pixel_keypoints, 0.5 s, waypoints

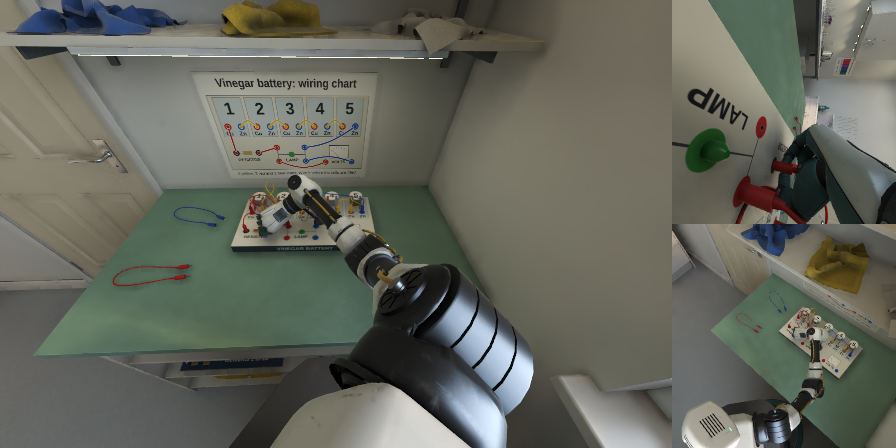R -258 14 803, -68 20 71, -46 63 -62, 0, tips 15 36 106, 19 52 108, 6 46 60, -10 43 56, -22 42 51. Base. Head -52 45. Camera 1484, 1 -70 -72

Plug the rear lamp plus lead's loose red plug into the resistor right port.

R446500516431508515429513515t505525483i506476482m500499502r500500500l500500500 B500500500 E499500
